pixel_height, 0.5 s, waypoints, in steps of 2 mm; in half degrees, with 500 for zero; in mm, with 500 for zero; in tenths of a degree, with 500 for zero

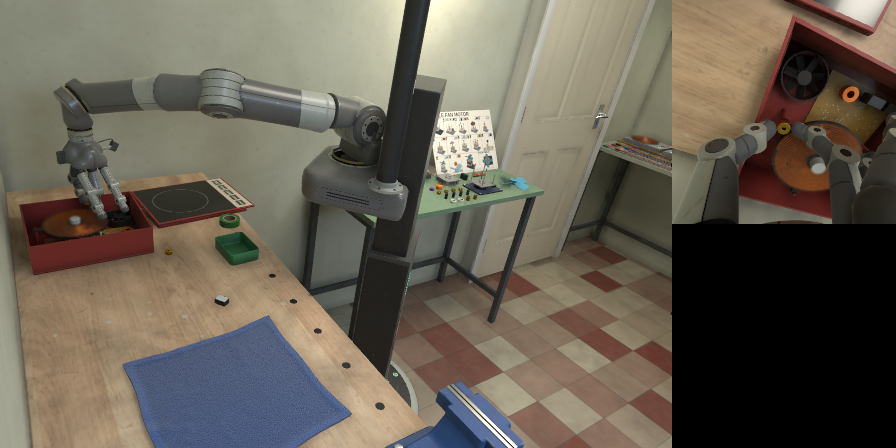R -611 650 1252, 0 100 0, 80 0 -60, 20, tips 0 -23 176, 30 126 155, 0 20 178, -30 123 159. Base. Camera 1615, 5 46 89, 99 -12 0

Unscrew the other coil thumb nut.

R087199483500500500480t500515497i500500500m500491497r500503497 B500500500
